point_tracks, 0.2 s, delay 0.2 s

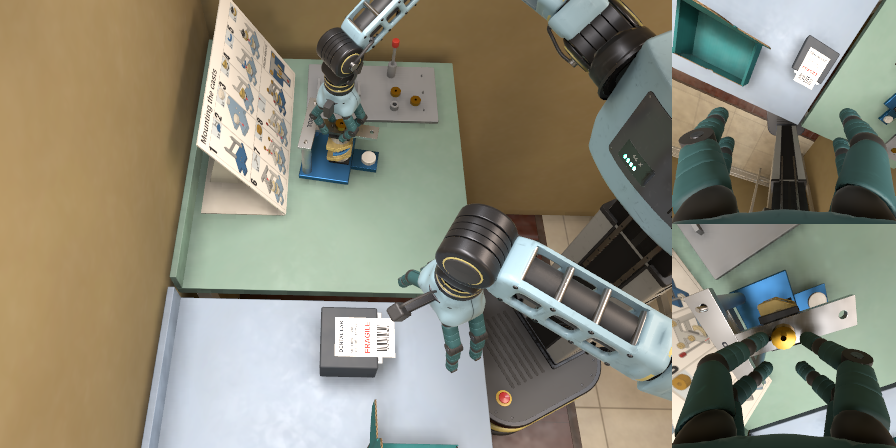R 4 -209 1237, -2 47 88, 88 42 -21, 32, tips 19 -24 131, 19 24 131, -19 21 130, -19 -21 130. L 142 127 790, -2 47 88, -43 -80 42, 112, tips 19 66 131, 19 -66 131, -19 -66 131, -19 66 131. Camera 1139, 2 -47 -88
0: (338.0, 88.9, 1.131)
1: (326.3, 121.9, 1.243)
2: (347.4, 131.2, 1.232)
3: (0.019, -0.024, 0.131)
4: (0.019, 0.024, 0.131)
5: (-0.019, 0.021, 0.130)
6: (-0.019, -0.021, 0.130)
10: (455.6, 281.6, 0.684)
11: (414.5, 274.8, 0.817)
12: (463.1, 357.3, 0.762)
13: (0.019, 0.066, 0.131)
14: (0.019, -0.066, 0.131)
15: (-0.019, -0.066, 0.131)
16: (-0.019, 0.066, 0.131)

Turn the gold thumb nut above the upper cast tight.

0: (343.2, 89.3, 1.131)
1: (329.9, 127.6, 1.235)
2: (353.4, 126.0, 1.238)
3: (0.019, -0.023, 0.131)
5: (-0.019, 0.023, 0.131)
6: (-0.019, -0.023, 0.130)
10: (455.8, 281.6, 0.684)
11: (414.5, 274.7, 0.817)
12: (463.2, 357.2, 0.762)
